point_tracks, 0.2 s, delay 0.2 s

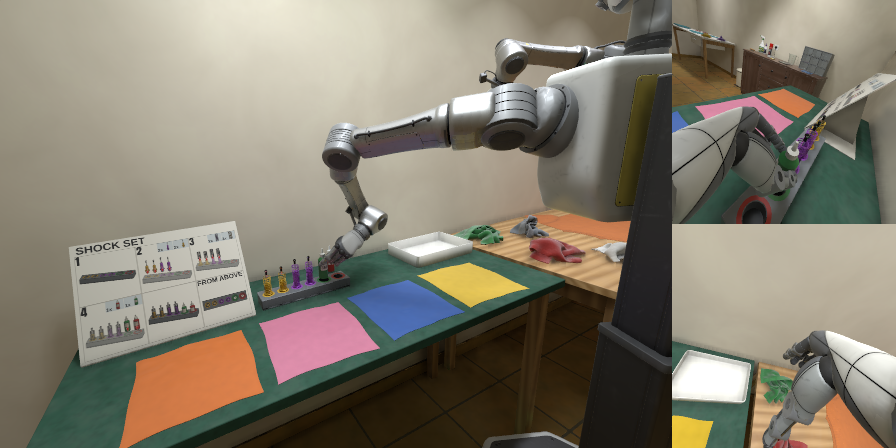R 529 -330 1082, 6 97 25, -6 -25 97, 104, tips 9 -10 133, 25 112 135, 7 113 135, -11 113 131. L -41 126 1027, -71 62 32, 20 -26 95, 15, tips 15 -29 134, 17 -70 135, 7 -49 67, -11 -46 60. Base. Camera 482, -6 -97 -25
0: (484.8, 94.9, 1.052)
1: (492.2, 130.0, 1.022)
2: (473.9, 131.6, 1.142)
3: (0.009, -0.010, 0.133)
4: (0.025, 0.112, 0.135)
5: (0.007, 0.113, 0.135)
6: (-0.011, 0.113, 0.131)
10: (348.5, 238.6, 0.989)
11: (324.0, 258.1, 1.044)
12: (321.6, 261.9, 1.011)
13: (0.015, -0.029, 0.134)
14: (0.017, -0.070, 0.135)
15: (0.007, -0.049, 0.067)
16: (-0.011, -0.046, 0.060)
base: (0.000, 0.000, 0.000)

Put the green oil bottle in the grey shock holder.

0: (484.7, 95.0, 1.052)
1: (492.2, 130.0, 1.022)
2: (473.8, 131.6, 1.142)
10: (348.7, 242.5, 0.994)
11: (323.9, 262.6, 1.042)
12: (322.5, 264.8, 1.023)
13: (0.016, -0.038, 0.131)
14: (0.018, -0.060, 0.132)
15: (0.007, -0.049, 0.068)
16: (-0.012, -0.046, 0.060)
